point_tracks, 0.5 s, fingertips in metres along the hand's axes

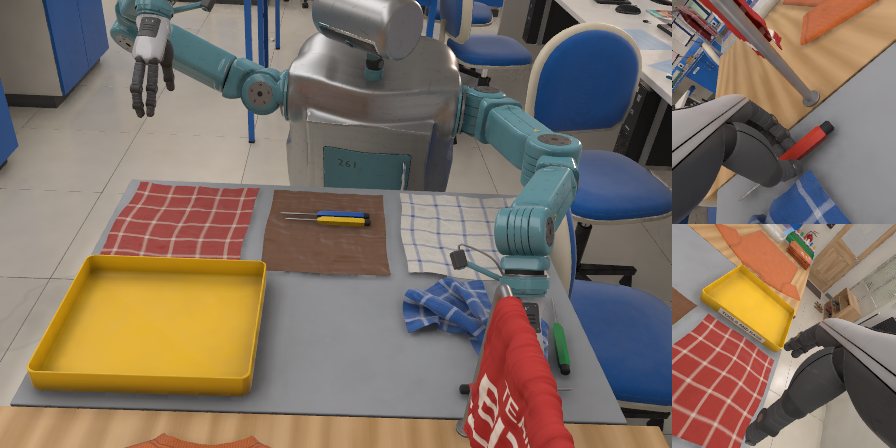R -319 -229 1117, -5 83 56, -13 55 -82, 96, tips 15 -12 123, 21 106 124, 4 106 125. L 238 230 874, -5 82 57, -3 -57 82, 13, tips 15 -32 124, 22 -60 125, 4 -61 125. Base. Camera 685, 5 -83 -56
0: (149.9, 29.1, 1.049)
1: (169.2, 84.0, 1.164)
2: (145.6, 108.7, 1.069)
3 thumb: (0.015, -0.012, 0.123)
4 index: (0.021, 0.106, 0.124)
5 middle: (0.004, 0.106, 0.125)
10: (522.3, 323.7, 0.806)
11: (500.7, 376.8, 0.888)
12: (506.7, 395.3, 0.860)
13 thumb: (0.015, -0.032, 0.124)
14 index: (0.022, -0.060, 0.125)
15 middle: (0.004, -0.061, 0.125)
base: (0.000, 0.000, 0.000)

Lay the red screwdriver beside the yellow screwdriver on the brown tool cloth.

10: (518.6, 276.0, 0.786)
11: (497.9, 337.9, 0.862)
12: (501.7, 348.8, 0.846)
13 thumb: (0.017, -0.043, 0.120)
14 index: (0.021, -0.052, 0.123)
15 middle: (0.005, -0.056, 0.124)
